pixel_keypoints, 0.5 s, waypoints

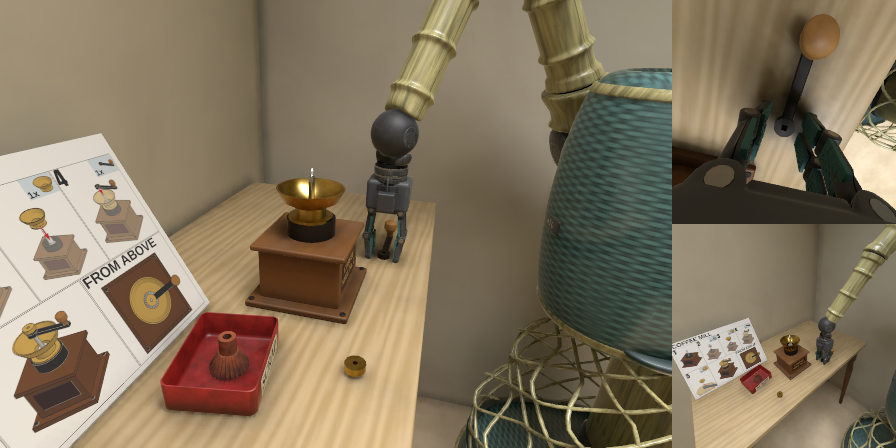R 98 48 838, -4 92 38, 97 13 -22, 42. Camera 388, 3 -92 -39

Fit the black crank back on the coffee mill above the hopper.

R552451501539534497555537505
